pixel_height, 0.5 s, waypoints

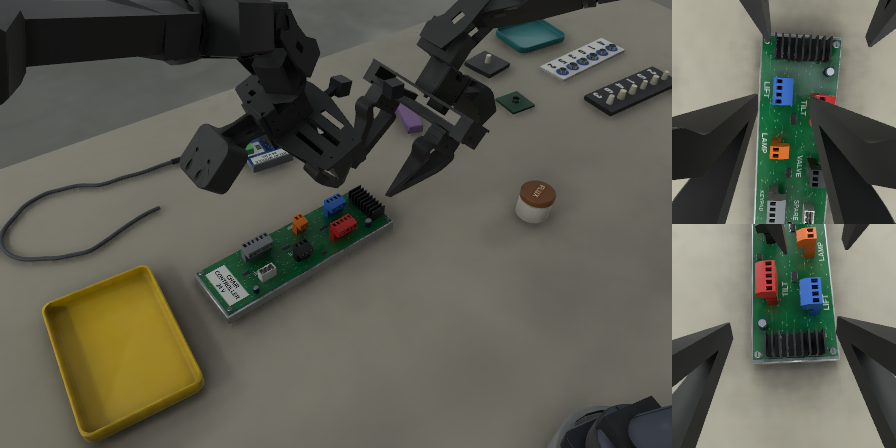R 48 439 498, -50 76 -41, -62 2 79, 58. L -8 422 477, 26 94 22, 61 1 -79, 29. Camera 506, 0 72 69, 100 -1 0

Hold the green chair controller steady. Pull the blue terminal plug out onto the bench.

R373182053500500500500 L330184062495500508500
